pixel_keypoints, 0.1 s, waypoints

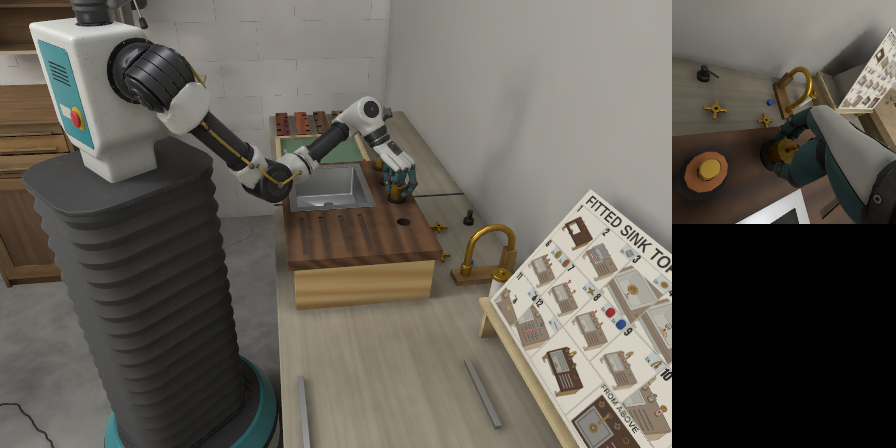R 167 -95 1281, -1 84 54, 85 29 -44, 27, tips 8 25 124, 25 65 125, 6 69 125, -10 43 56, -22 42 51. Base. Camera 786, 1 -84 -54

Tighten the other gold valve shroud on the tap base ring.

R564382497552440499570448496t500497500i500504500m500503500r500500500l501500500 B500500500
